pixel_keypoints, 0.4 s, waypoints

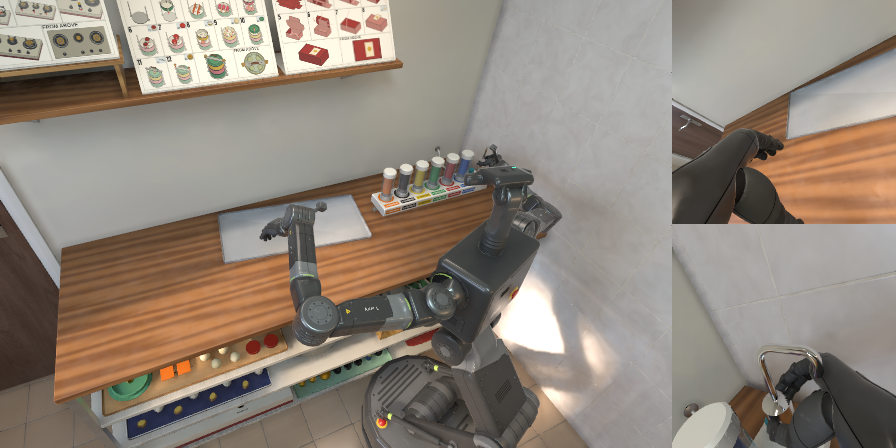R 710 -302 1988, -44 -6 89, 82 -43 38, 31, tips 15 23 124, 24 69 126, 7 68 126, -10 43 56, -22 42 51. L -170 67 1329, -4 74 67, 69 51 -52, 96, tips 15 12 123, 21 -106 124, 4 -106 125, -13 -107 122, -28 -104 102. Base. Camera 2064, 4 -74 -68

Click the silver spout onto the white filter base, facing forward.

R662417524641421524646417521t503526493i498486496m500489496r500499500l500500500 L445488500 B500500500
